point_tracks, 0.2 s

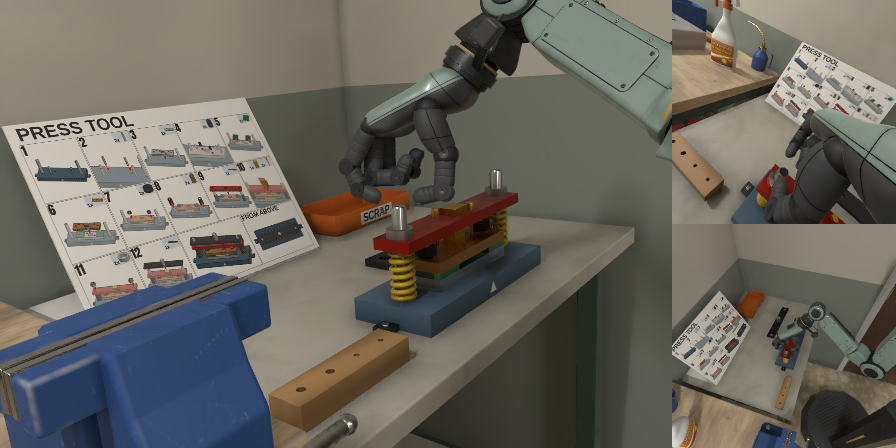R 71 -20 730, -5 100 4, -90 -6 43, 23, tips 22 27 129, 22 85 130, 8 53 89, -13 49 79. Base. Camera 306, -8 -97 -24
0: (401.9, 101.5, 0.725)
1: (413.9, 206.4, 0.721)
2: (379.3, 204.5, 0.740)
3: (0.022, 0.027, 0.129)
4: (0.022, 0.085, 0.130)
5: (0.008, 0.053, 0.089)
6: (-0.013, 0.049, 0.079)
base: (0.000, 0.000, 0.000)

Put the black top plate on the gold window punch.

0: (400.9, 93.5, 0.723)
1: (416.3, 198.7, 0.717)
2: (375.3, 196.9, 0.739)
3: (0.022, 0.022, 0.131)
4: (0.021, 0.090, 0.132)
5: (0.008, 0.053, 0.090)
6: (-0.014, 0.049, 0.079)
